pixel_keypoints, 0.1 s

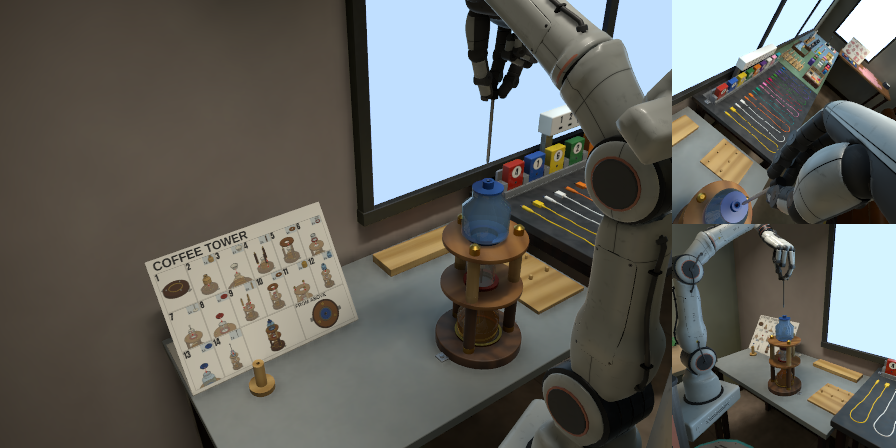R 274 -240 1018, 6 85 53, 78 -37 50, 7, tips 22 51 177, 34 79 178, 9 81 178, -15 61 80, -31 59 72. Base. Camera 935, -7 -85 -52

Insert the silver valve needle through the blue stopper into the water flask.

R661207510652313512659308509t500510497i499496498m500494498r500500500l501500500
